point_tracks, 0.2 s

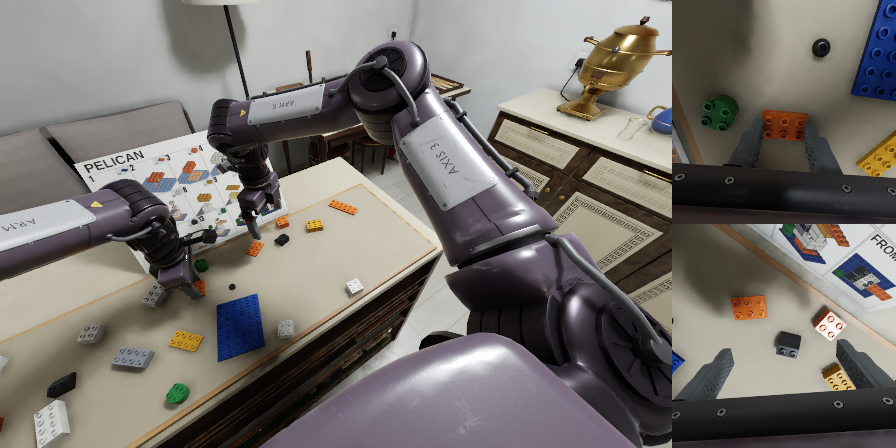R -184 -13 664, 0 68 74, 30 -70 65, 108. L -346 152 607, 0 68 74, 38 68 -63, 41. Base. Camera 581, 0 -68 -73
0: (256.4, 182.5, 0.576)
1: (254.5, 235.5, 0.623)
2: (277.4, 202.8, 0.706)
10: (170.1, 256.6, 0.518)
11: (194.2, 295.5, 0.588)
12: (193.7, 274.7, 0.626)
base: (0.000, 0.000, 0.000)

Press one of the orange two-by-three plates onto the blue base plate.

0: (256.4, 182.5, 0.576)
1: (254.5, 235.5, 0.623)
2: (277.4, 202.8, 0.705)
10: (170.2, 256.7, 0.519)
11: (194.3, 293.9, 0.591)
12: (193.9, 276.5, 0.623)
